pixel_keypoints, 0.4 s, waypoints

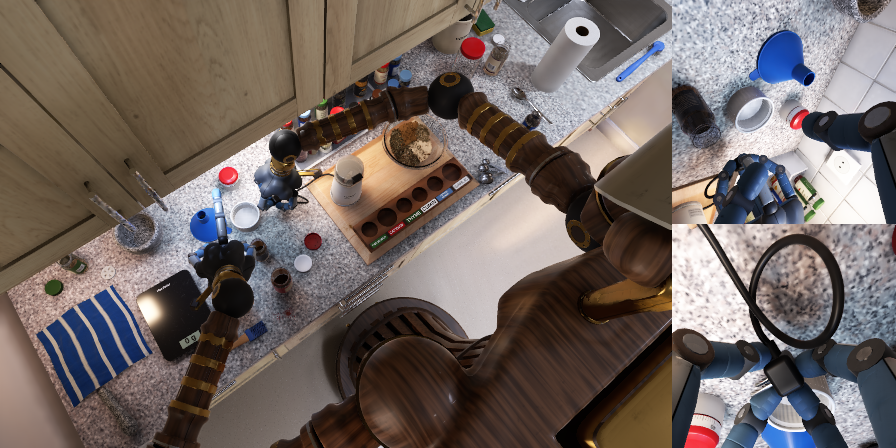R -187 -74 1351, -22 42 88, -56 69 -46, 26, tips 0 -28 177, 22 4 176, -1 18 173, -17 2 173. L -292 59 1143, -31 -32 90, -95 11 -29, 48, tips 0 34 179, 146 0 157, 0 -34 179, -146 0 157. Base. Camera 1333, 3 -34 -94

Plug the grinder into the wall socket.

R445418494439451487431456490t500516491i479495488m501484490r516498490 L403550534386502514407519529t500500500i500500500m500500500r500500500 B500500500
